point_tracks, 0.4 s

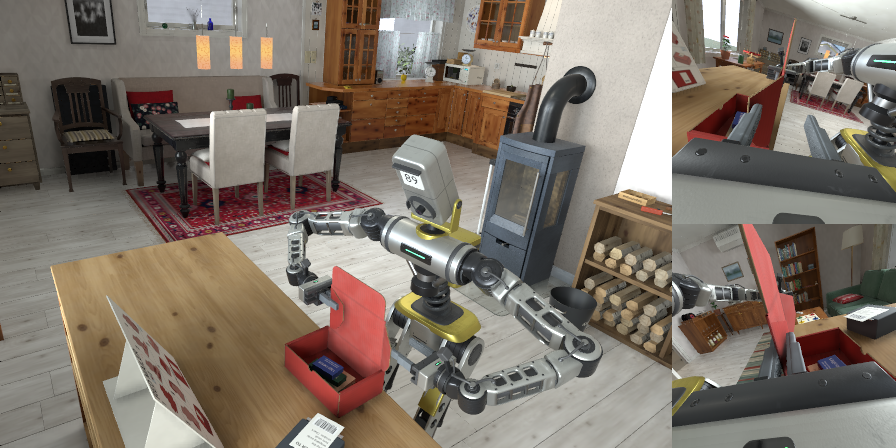R 4 235 1409, 63 35 -70, -78 24 -58, 8. L 176 320 1242, -64 -35 68, 77 -25 59, 60. Base. Camera 1795, 6 -91 -40
0: (312.0, 285.4, 1.492)
1: (340.2, 301.8, 1.417)
2: (332.7, 305.1, 1.401)
10: (440.3, 373.7, 1.159)
11: (413.9, 341.3, 1.265)
12: (392.7, 353.7, 1.218)
base: (0.000, 0.000, 0.000)

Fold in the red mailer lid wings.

0: (311.8, 285.4, 1.492)
1: (339.4, 302.1, 1.416)
2: (334.2, 304.4, 1.404)
10: (420.6, 366.7, 1.177)
11: (397.1, 335.0, 1.285)
12: (373.5, 348.3, 1.234)
